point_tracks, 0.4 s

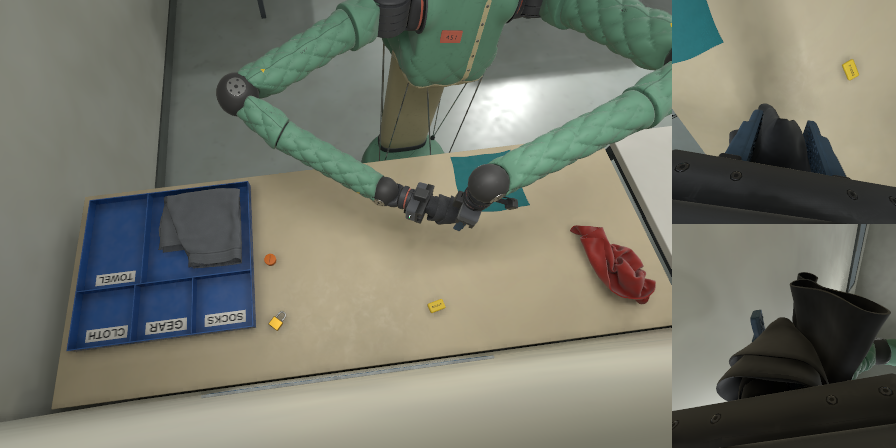R 328 -33 984, 89 31 -34, 44 -77 46, 11. L 355 -16 1000, 3 37 93, -42 85 -32, 48. Base. Camera 1237, -2 -37 -93
0: (411.1, 199.0, 1.024)
1: (450.9, 215.5, 0.977)
2: (454.1, 207.1, 0.991)
10: (474.4, 199.2, 0.888)
11: (456.5, 227.7, 0.989)
12: (463.9, 207.5, 1.011)
base: (0.000, 0.000, 0.000)

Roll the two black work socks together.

0: (413.2, 199.4, 1.022)
1: (452.6, 217.3, 0.972)
2: (456.7, 206.9, 0.990)
10: (474.2, 198.6, 0.889)
11: (455.4, 230.2, 0.986)
12: (464.7, 204.8, 1.015)
